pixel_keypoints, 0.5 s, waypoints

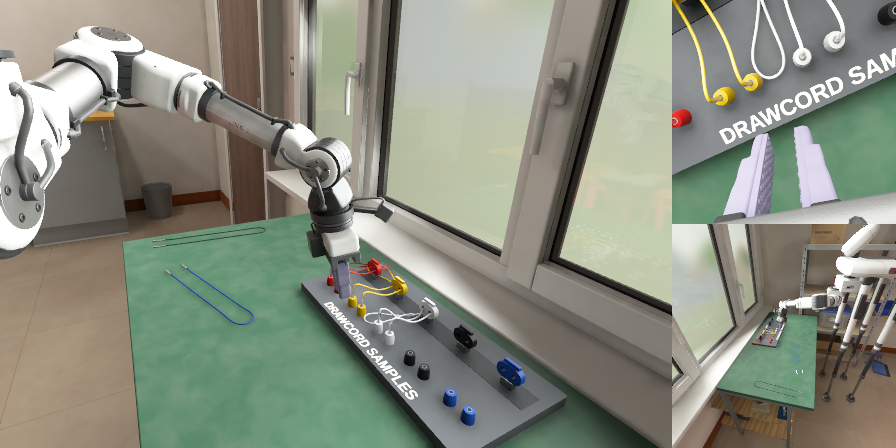R 11 109 671, 12 90 42, 27 38 -88, 18. Base. Camera 452, 3 -93 -37

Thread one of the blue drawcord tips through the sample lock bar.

R419460653428536645414556620 B500500500
